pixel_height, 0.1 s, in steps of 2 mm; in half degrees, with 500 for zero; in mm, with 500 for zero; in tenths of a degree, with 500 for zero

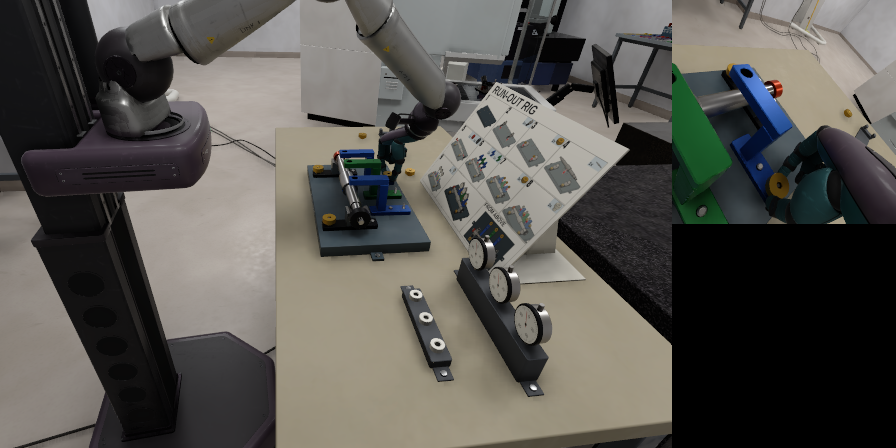R 150 419 885, 0 100 -1, -54 1 84, 11, tips 16 28 125, 15 64 125, 7 44 75, -9 40 68, -20 39 62. Base. Camera 1331, 2 55 84, 100 -4 0

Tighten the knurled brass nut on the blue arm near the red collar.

R388172456500500500505t500496500i500505500m500500500r500500499l500500500 B500500500
